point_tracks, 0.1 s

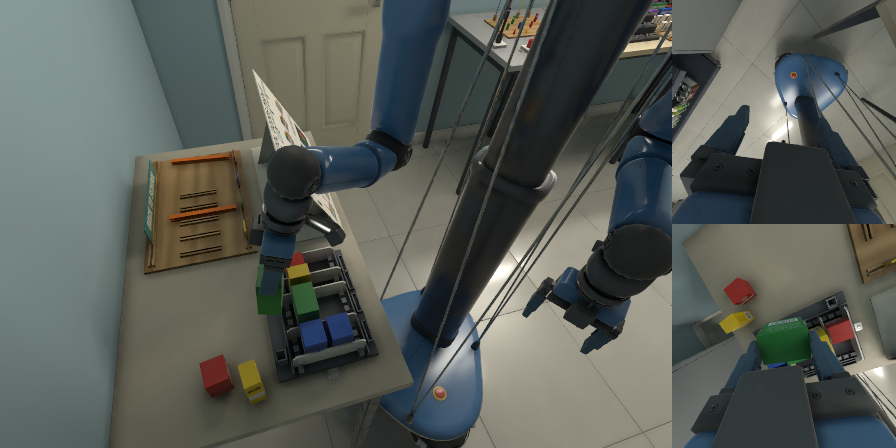R -117 86 662, -26 71 66, -3 -69 73, 67. L 399 183 662, -3 65 76, -76 -50 41, 94. Base. Camera 762, 3 -65 -76
0: (280.6, 223.5, 0.583)
1: (267.0, 290.6, 0.630)
2: (271.9, 252.5, 0.694)
10: (594.4, 290.6, 0.571)
11: (526.3, 306.2, 0.685)
12: (590.3, 345.5, 0.638)
base: (0.000, 0.000, 0.000)

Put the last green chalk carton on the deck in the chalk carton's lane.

0: (312.8, 215.5, 0.584)
1: (301.7, 283.9, 0.631)
2: (299.1, 247.7, 0.692)
10: (594.6, 290.5, 0.571)
11: (526.3, 306.0, 0.685)
12: (590.4, 345.4, 0.638)
